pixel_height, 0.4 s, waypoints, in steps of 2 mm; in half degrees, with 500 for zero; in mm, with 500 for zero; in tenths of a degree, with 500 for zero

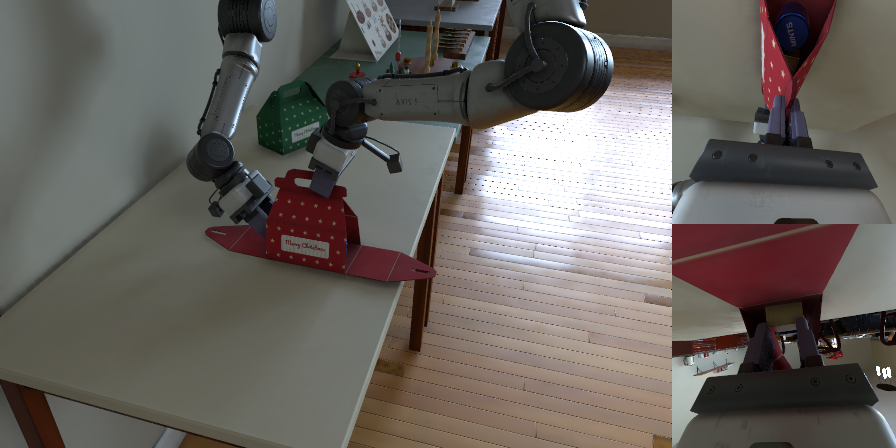R -121 606 945, 66 71 -24, 34 0 94, 30. L -26 501 910, -32 94 12, -34 0 -94, 4. Base. Camera 1452, 0 54 84, 100 0 0

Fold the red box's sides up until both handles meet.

R273224423500500499508 L323189472500500500496 B500500500
